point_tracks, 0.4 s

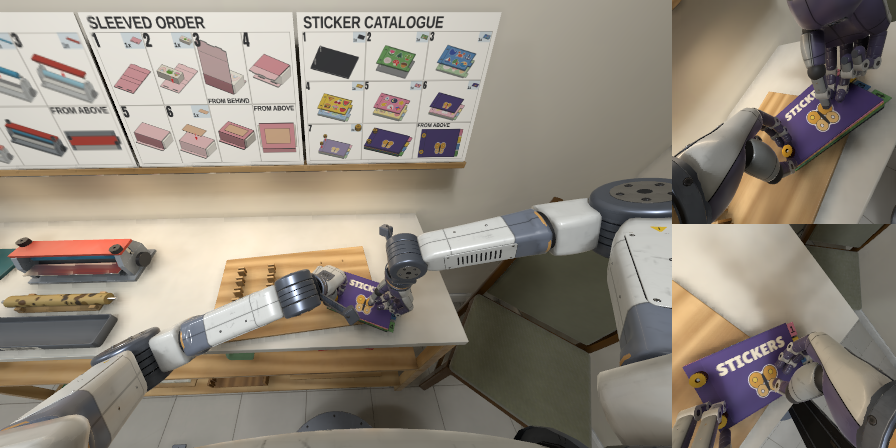R 107 210 597, -56 65 52, 81 29 51, 13, tips 15 33 124, 24 62 125, 6 61 125, -10 40 66, -21 39 59. L -4 198 611, 2 69 73, -47 65 -60, 26, tips 15 -26 124, 24 -67 125, 6 -67 125, -10 -40 66, -21 -39 59. Base. Head -3 45. Camera 622, 0 -70 -71
0: (408.1, 278.3, 0.534)
1: (370.8, 301.0, 0.588)
2: (379.7, 302.4, 0.605)
3: (0.015, 0.033, 0.124)
4: (0.024, 0.062, 0.125)
5: (0.006, 0.061, 0.125)
6: (-0.010, 0.040, 0.066)
7: (-0.021, 0.039, 0.059)
10: (332.2, 272.6, 0.524)
11: (329.4, 303.0, 0.597)
12: (337.3, 288.8, 0.625)
13: (0.015, -0.026, 0.124)
14: (0.024, -0.067, 0.125)
15: (0.006, -0.067, 0.125)
16: (-0.010, -0.040, 0.066)
17: (-0.021, -0.039, 0.059)
base: (0.000, 0.000, 0.000)
head: (-0.044, 0.794)

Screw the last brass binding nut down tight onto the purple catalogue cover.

0: (408.0, 279.8, 0.539)
1: (369.8, 302.0, 0.590)
2: (380.5, 303.8, 0.611)
4: (0.024, 0.065, 0.127)
5: (0.007, 0.070, 0.128)
10: (333.8, 273.7, 0.525)
11: (333.5, 304.0, 0.598)
12: (334.5, 288.1, 0.629)
14: (0.025, -0.068, 0.125)
17: (-0.021, -0.039, 0.060)
